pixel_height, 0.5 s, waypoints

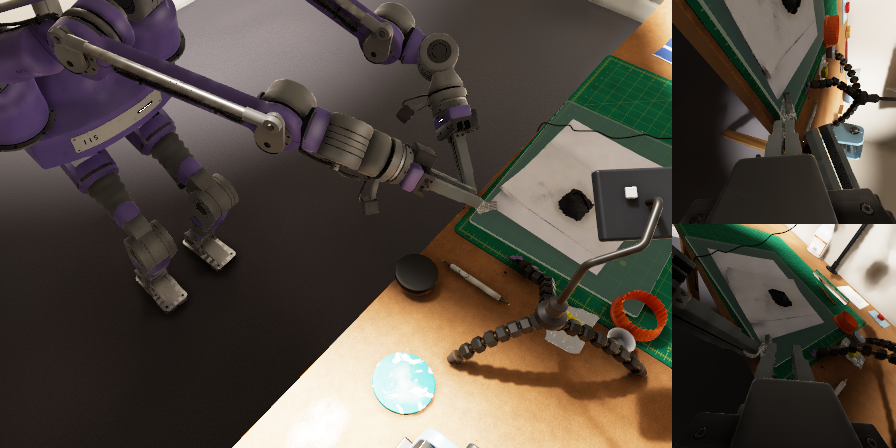R 220 698 562, 87 48 -5, 13 -34 -93, 20. L 230 732 607, 22 53 -82, 15 -85 -51, 1. Camera 762, 0 81 59, 100 0 0

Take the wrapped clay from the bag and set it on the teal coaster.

R473192073540520500508 L468187030500500500499
